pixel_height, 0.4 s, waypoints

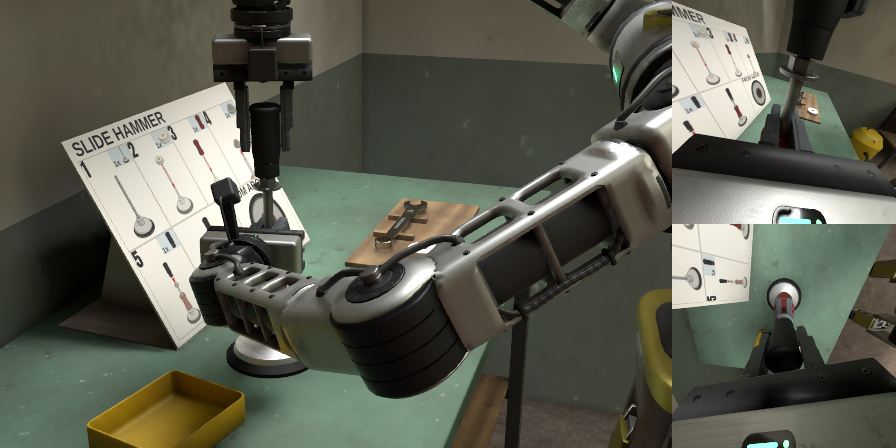R -84 262 1014, 0 100 0, 100 0 6, 36. L -81 378 1033, 16 3 99, 99 0 -16, 12. Base. Camera 546, 0 34 94, 100 1 0

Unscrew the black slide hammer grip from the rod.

R264138285500432500489 L272235156499500500489 B499500500
